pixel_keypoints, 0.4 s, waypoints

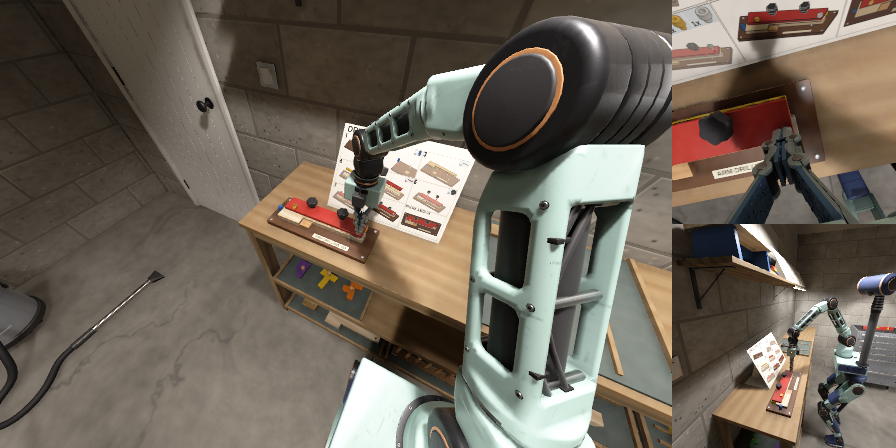R 75 7 704, 0 65 76, 90 33 -28, 0. Base. Camera 610, 0 -66 -75

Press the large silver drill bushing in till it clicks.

R526458497520499496526502496 B500500500
